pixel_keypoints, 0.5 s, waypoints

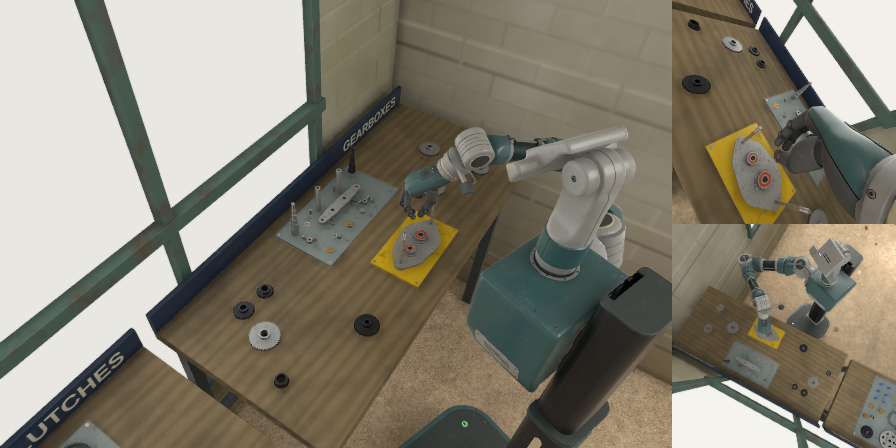R 199 -28 1294, 0 68 73, -100 -6 6, 3, tips 15 38 124, 23 56 126, 6 56 125, -9 40 65, -21 39 60. Base. Camera 1091, 0 -68 -73

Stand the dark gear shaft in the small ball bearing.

R585427501597483499562480502t500451500i494550499m499487453r500500499l500500499
